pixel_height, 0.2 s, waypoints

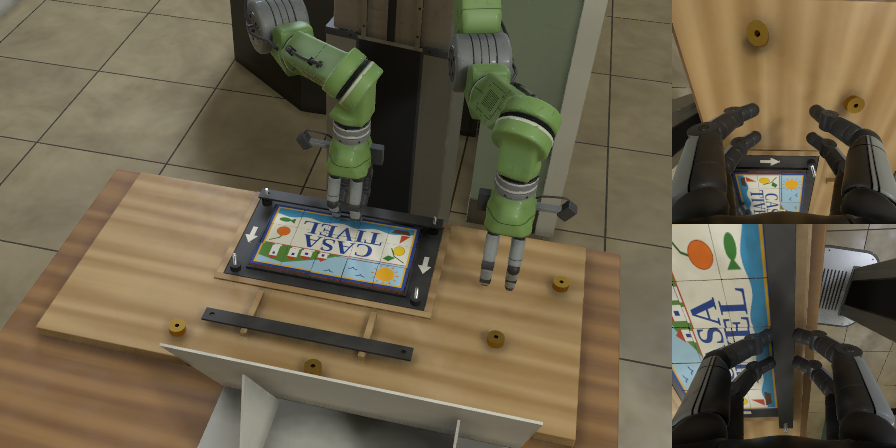R 30 959 1124, 0 100 0, 25 0 97, 18, tips 18 -18 146, 18 17 146, -18 17 146, -18 -18 146. L 258 924 951, 0 100 0, -25 0 -97, 55, tips 19 36 147, 18 -36 147, -18 -36 147, -18 36 147. Base. Camera 1004, 0 66 75, 100 -1 0

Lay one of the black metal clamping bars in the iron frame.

R349206044500500500485t500504499i500495498m500495499r500506498 L500262080500500500499i500500500m500500500r500500500 B500500500
